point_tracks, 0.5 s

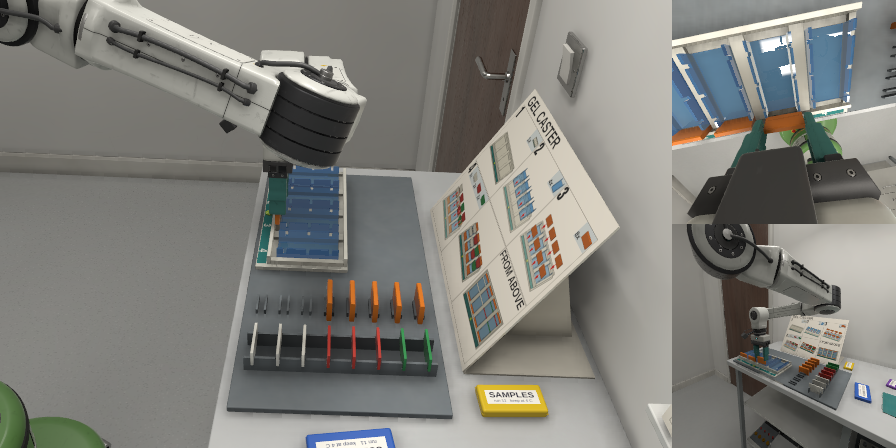R -101 -45 1168, -6 86 51, 1 51 -86, 55. Base. Camera 707, 5 -82 -57
0: (278.8, 134.4, 1.107)
1: (279.3, 187.7, 1.200)
2: (276.4, 207.9, 1.135)
base: (0.000, 0.000, 0.000)

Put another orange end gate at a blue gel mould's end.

0: (278.5, 141.7, 1.115)
1: (279.2, 194.0, 1.207)
2: (276.6, 213.4, 1.148)
